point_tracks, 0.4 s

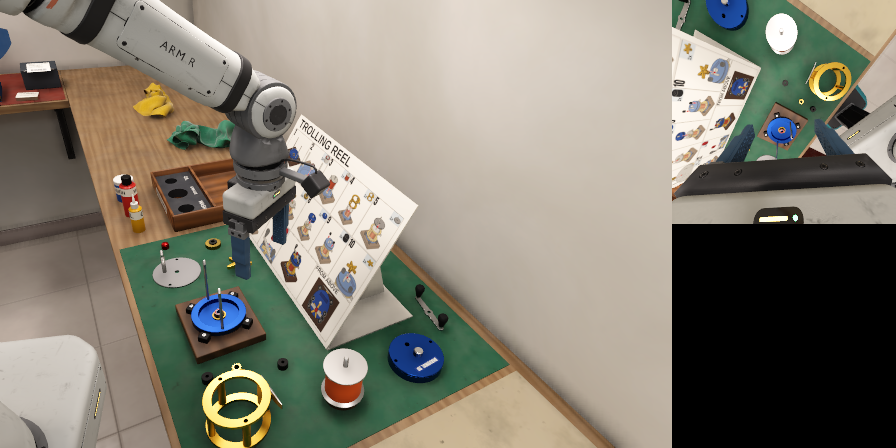R -109 41 694, -7 83 55, -44 47 -77, 86. Base. Camera 1450, 7 -83 -55
0: (260.0, 179.1, 0.628)
1: (280.2, 233.2, 0.735)
2: (240.0, 270.7, 0.653)
base: (0.000, 0.000, 0.000)

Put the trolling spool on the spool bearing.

0: (323.9, 231.0, 0.612)
1: (332.7, 278.3, 0.720)
2: (303.4, 324.0, 0.636)
